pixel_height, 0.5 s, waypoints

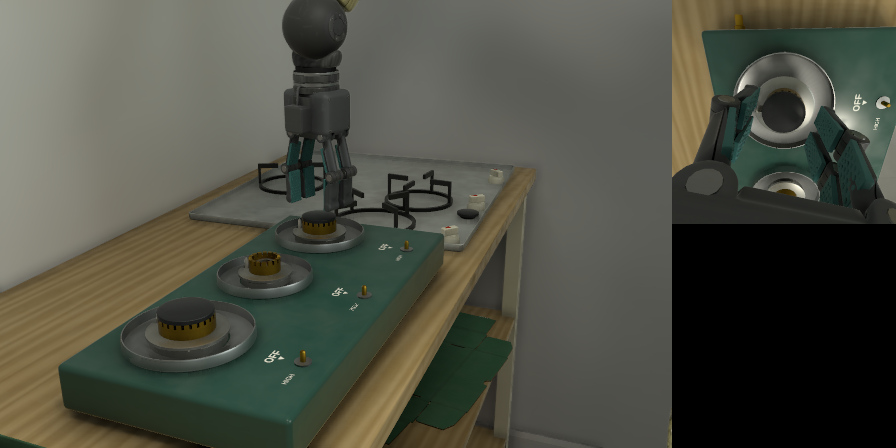R -28 285 988, 0 100 0, 76 0 -65, 59. Camera 417, 0 32 95, 100 1 0

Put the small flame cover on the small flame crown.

R357165155500524500488
